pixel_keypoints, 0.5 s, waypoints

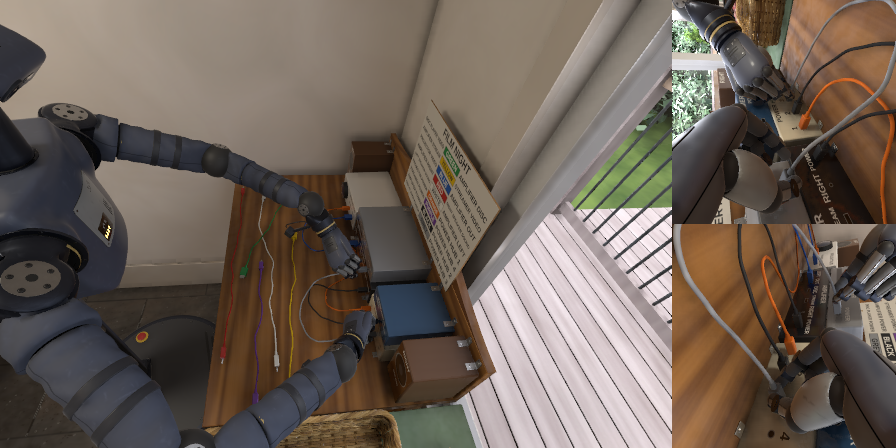R 87 292 868, 55 44 71, -14 -79 60, 0, tips 16 36 123, 17 57 126, 6 45 63, -10 43 56, -22 42 51. L 49 128 927, 61 48 63, -10 -74 66, 9, tips 15 -29 124, 15 -64 125, 7 -43 74, -10 -40 66, -21 -40 60. Base. Camera 870, 9 -67 -74

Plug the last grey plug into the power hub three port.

R511648499536670495534655500t503533483i507465480m500500500r500500500l500500500 L491540505516561501517570508t500494500i501507500m500500500r500499498l500500500 B500500500
